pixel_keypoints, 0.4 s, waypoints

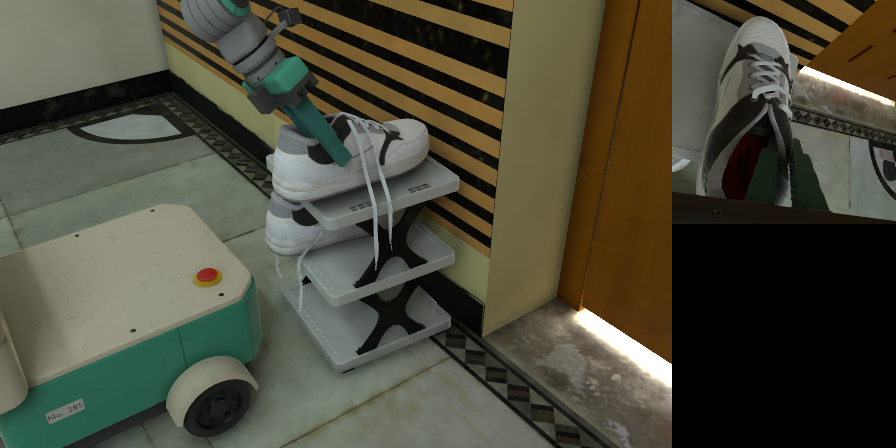R 3 -102 1017, 60 69 42, 48 11 -87, 14. Camera 885, -5 -84 -54

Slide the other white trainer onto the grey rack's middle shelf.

R341364449403446445407448455
